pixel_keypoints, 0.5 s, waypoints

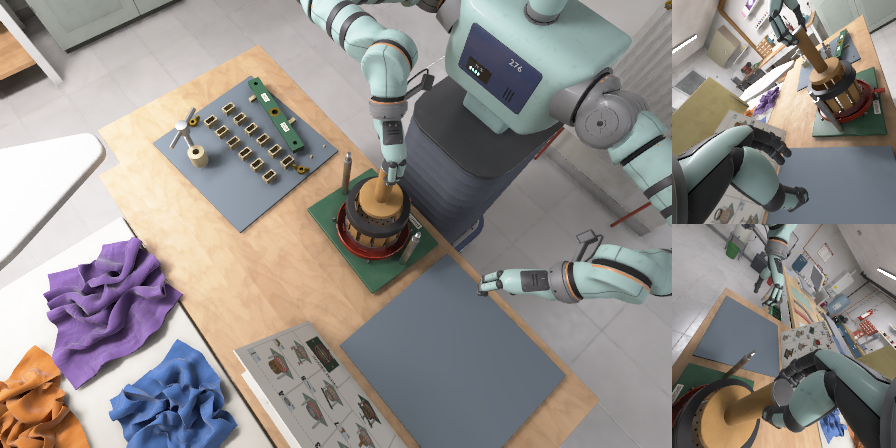R 101 -104 767, -4 39 92, 11 92 -38, 26, tips 13 19 104, 20 58 106, 5 57 105. L 300 121 735, -4 39 92, 100 8 1, 40, tips 13 -13 104, 20 -66 105, 5 -66 105. Base. Camera 952, 4 -40 -92

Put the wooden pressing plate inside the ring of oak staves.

R564365511551410506554431513t502522493i498487497m499491496 L694568500679599500643594500t500500500i500500500m500500500 B500500500
